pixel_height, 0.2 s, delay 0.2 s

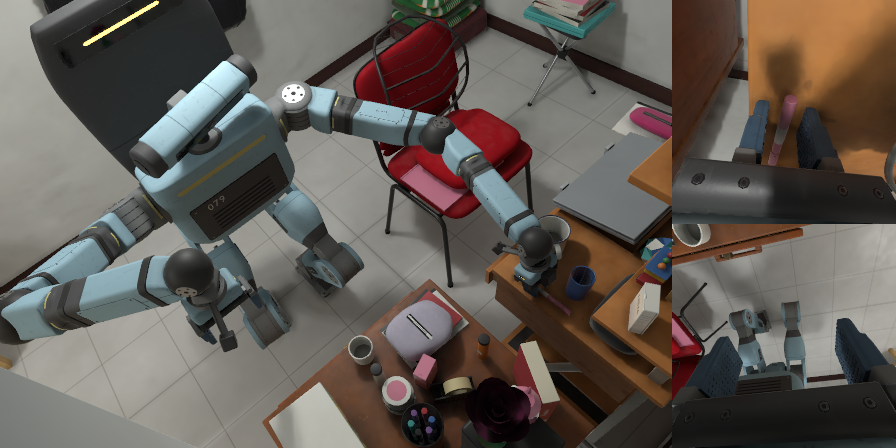R -367 772 369, 0 100 0, -79 0 -61, 94. L 275 1176 570, 10 99 -14, 79 0 61, 31. Camera 1191, -17 80 57, 98 21 0

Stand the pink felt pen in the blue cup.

R231315419 L535284014500500500473
